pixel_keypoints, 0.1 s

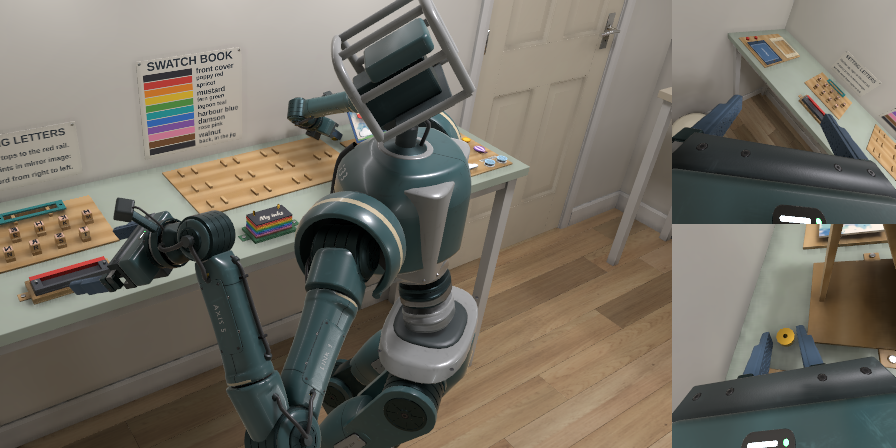R -9 -282 2103, 47 19 86, 78 37 -51, 34. L -351 52 1014, -85 17 50, 29 -64 71, 110. Base. Camera 934, 7 -84 -54

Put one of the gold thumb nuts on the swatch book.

R478347504490362504504370504 L324531500 B500500500
